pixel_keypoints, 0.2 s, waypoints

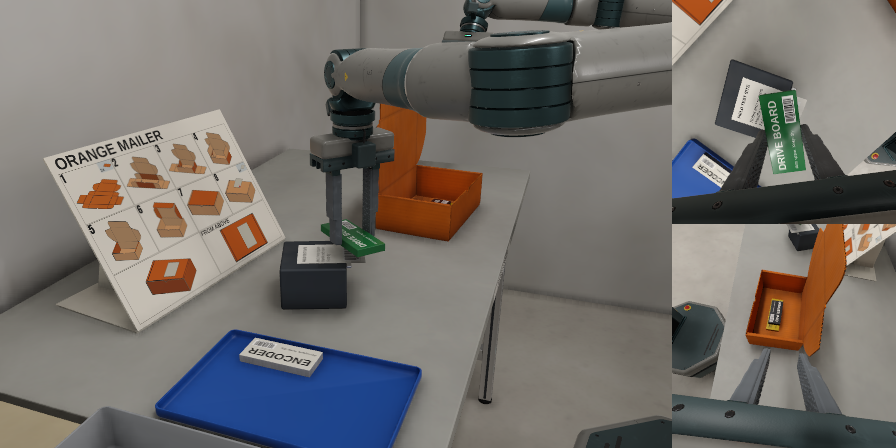R 299 -319 1526, -27 95 -17, -89 -18 42, 42. L 27 14 1016, 1 93 36, 88 -18 45, 51. Base. Camera 1292, -1 -93 -37

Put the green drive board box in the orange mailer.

R629243500630309500606306500 L535390558550486549519492563 B500500499
